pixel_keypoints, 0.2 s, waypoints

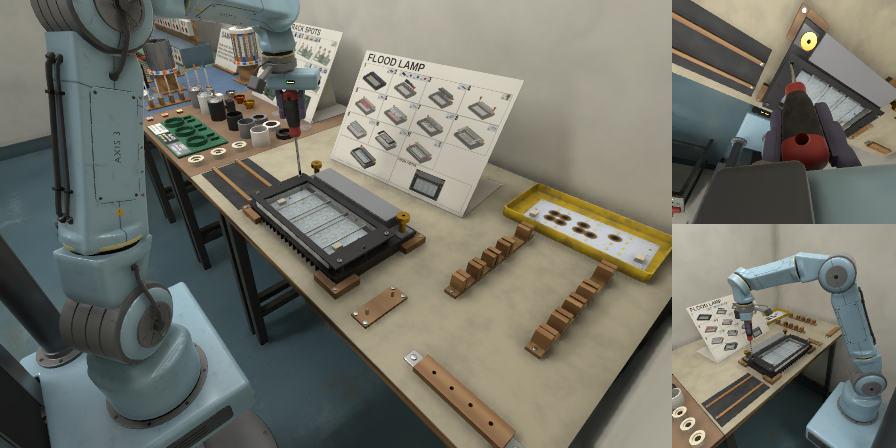R -108 -239 790, 4 79 61, 99 7 -15, 31. Base. Camera 499, -3 -79 -61

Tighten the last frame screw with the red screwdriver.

R442243503439332504459334501 B500500500
